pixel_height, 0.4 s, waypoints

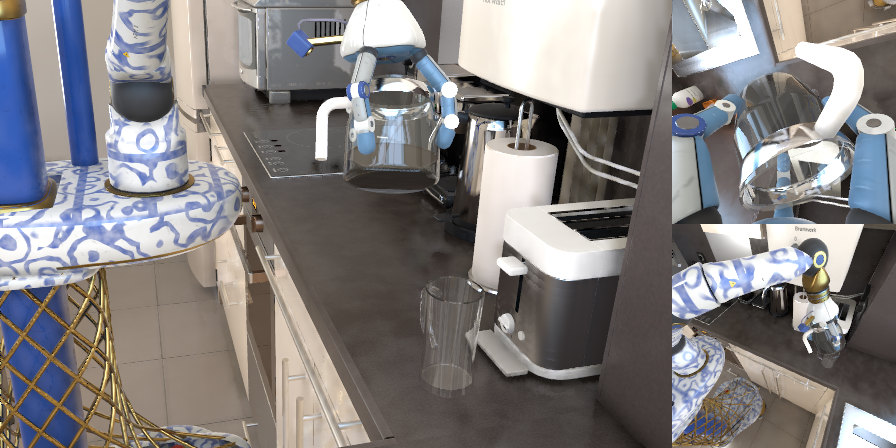R 66 200 737, 12 94 -32, 50 22 84, 97, tips 0 -60 147, 48 27 147, -48 27 146. Camera 495, 1 38 93, 100 -2 0

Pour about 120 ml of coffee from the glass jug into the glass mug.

R421173270487468499486t500531497i456480487m543477487
